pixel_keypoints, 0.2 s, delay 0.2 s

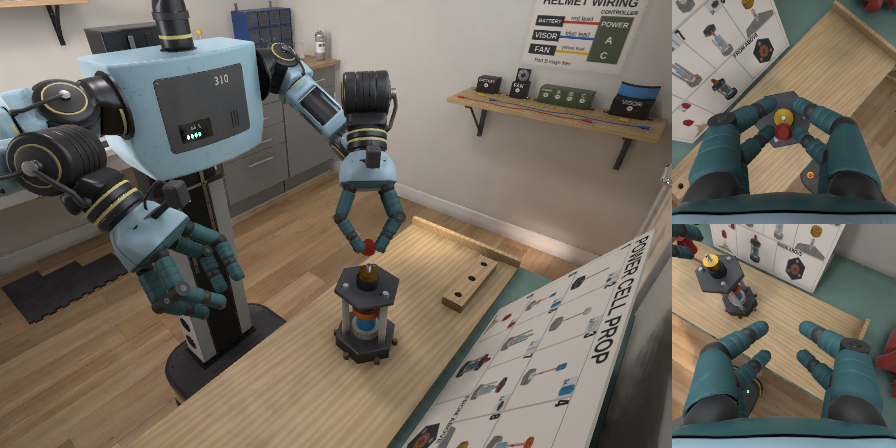R -148 83 463, 66 69 29, -21 55 -81, 31, tips 19 -23 131, 19 23 131, -19 23 131, -19 -23 131. L 49 28 553, 2 100 -2, -100 2 0, 14, tips 19 15 131, 19 -15 131, -19 -17 132, -19 16 132. Base. Camera 553, -1 -83 -56

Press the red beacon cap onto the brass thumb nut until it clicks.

R302499500389580496372618504i500500500m500500500r500500500 L531425485522548485543547485i500501499m500514495r500488495 B500500500
